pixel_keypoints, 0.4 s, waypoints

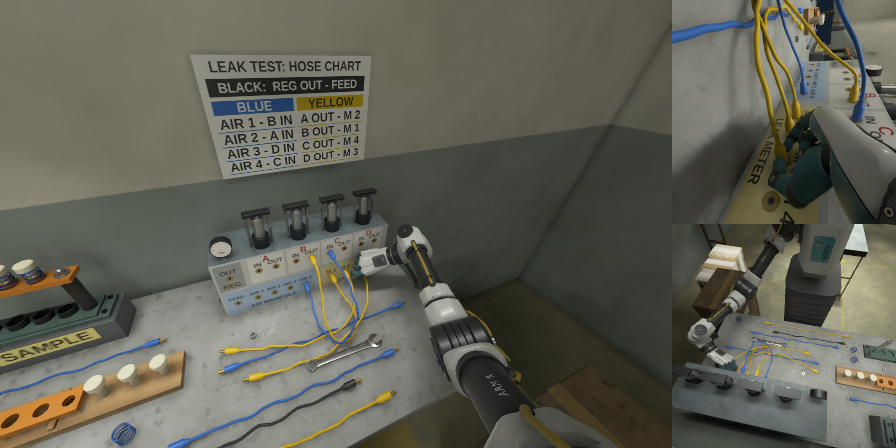R 79 157 850, -39 24 89, -87 23 -44, 3, tips 21 34 107, 18 59 109, 6 45 63, -10 43 56, -22 41 50. Base. Head -22 33. Camera 1498, 1 -83 -56

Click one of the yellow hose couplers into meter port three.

R540562499526564501518568496t500497500i499503500m500499500r500499500l500500500 B500500500
